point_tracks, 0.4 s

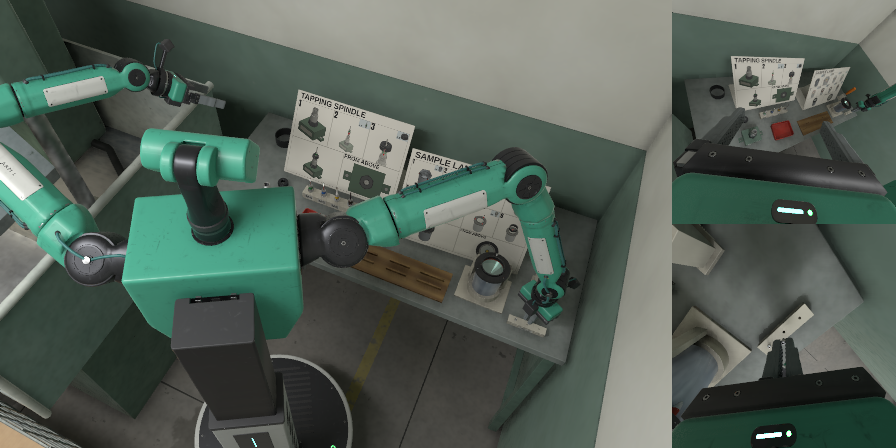R 556 270 1532, 0 60 80, 52 68 -52, 6. L -327 -336 1405, 76 9 65, 53 49 -69, 110. Base. Camera 2283, -1 -59 -81
0: (541.7, 296.6, 1.436)
1: (525.8, 313.8, 1.539)
2: (532.1, 320.7, 1.525)
10: (166.5, 83.5, 1.328)
11: (219.8, 103.6, 1.360)
12: (201.6, 87.5, 1.450)
base: (0.000, 0.000, 0.000)

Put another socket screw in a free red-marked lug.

0: (546.7, 276.8, 1.369)
1: (530.7, 296.8, 1.471)
2: (535.6, 302.5, 1.460)
10: (166.1, 83.6, 1.328)
11: (219.4, 103.6, 1.360)
12: (201.2, 87.6, 1.450)
